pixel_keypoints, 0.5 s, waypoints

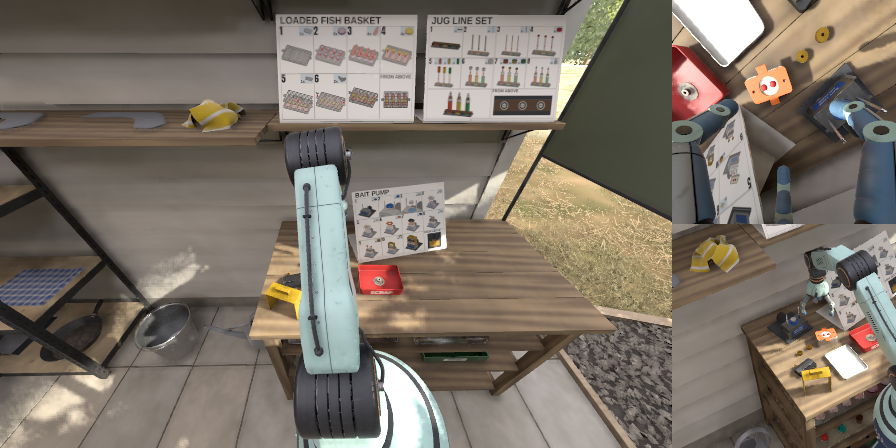R -5 13 894, -1 79 61, -40 -56 72, 113, tips 0 -65 147, 56 32 146, -56 32 146. Base. Head -90 38. Camera 718, 0 -79 -61

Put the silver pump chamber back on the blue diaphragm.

R502502565514548569490523549t500500500i500500500m500500500 B500500500
